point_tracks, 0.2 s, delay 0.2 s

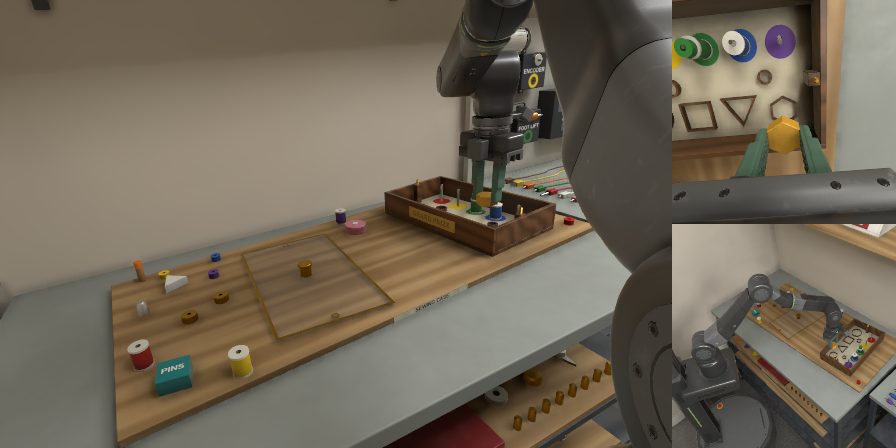R 302 -61 773, 8 92 37, 52 28 -81, 33. Base. Camera 381, -9 -92 -38
0: (489.8, 131.9, 0.728)
1: (475.1, 189.9, 0.794)
2: (497.2, 195.5, 0.752)
base: (0.000, 0.000, 0.000)

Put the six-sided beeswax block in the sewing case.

0: (488.7, 147.1, 0.740)
1: (475.1, 203.2, 0.804)
2: (495.1, 209.0, 0.765)
